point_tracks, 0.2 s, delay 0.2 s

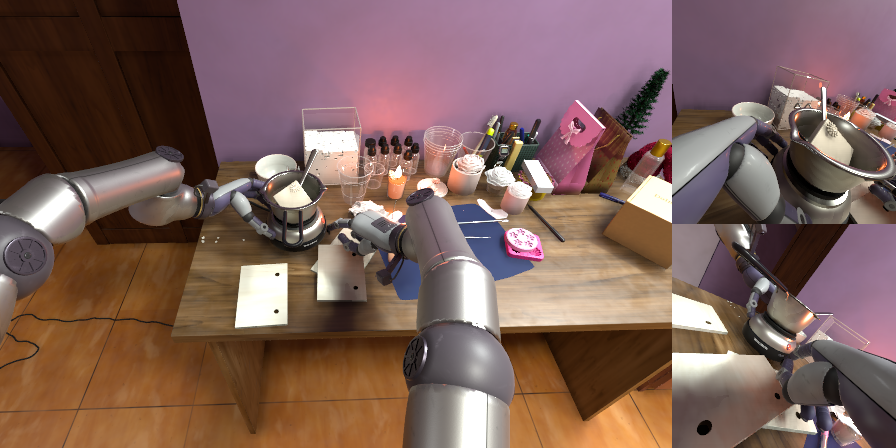R 41 58 825, -23 48 85, -58 -77 28, 0, tips 36 86 104, 30 126 132, 6 28 84, -11 25 77. L -134 -19 840, 76 52 40, -11 70 -70, 93, tips 17 3 137, 28 -107 138, 5 -106 138, -16 -102 134. Camera 634, 2 -70 -71
0: (371.1, 223.5, 0.723)
1: (356.8, 253.5, 0.823)
2: (351.4, 246.2, 0.828)
3: (0.036, 0.086, 0.104)
4: (0.030, 0.126, 0.132)
5: (0.006, 0.028, 0.084)
6: (-0.011, 0.025, 0.077)
10: (226.7, 183.8, 0.792)
11: (268.2, 232.6, 0.801)
12: (279.5, 197.4, 0.879)
13: (0.017, 0.003, 0.137)
14: (0.028, -0.107, 0.138)
15: (0.005, -0.106, 0.138)
16: (-0.016, -0.102, 0.134)

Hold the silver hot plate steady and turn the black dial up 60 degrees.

0: (368.4, 223.8, 0.732)
1: (355.7, 254.7, 0.830)
2: (350.2, 247.6, 0.836)
4: (0.030, 0.121, 0.134)
5: (0.005, 0.028, 0.083)
6: (-0.010, 0.025, 0.077)
10: (227.7, 185.1, 0.795)
11: (269.6, 231.4, 0.808)
12: (279.5, 201.0, 0.877)
13: (0.016, -0.006, 0.138)
14: (0.028, -0.103, 0.139)
15: (0.005, -0.104, 0.138)
16: (-0.017, -0.101, 0.134)
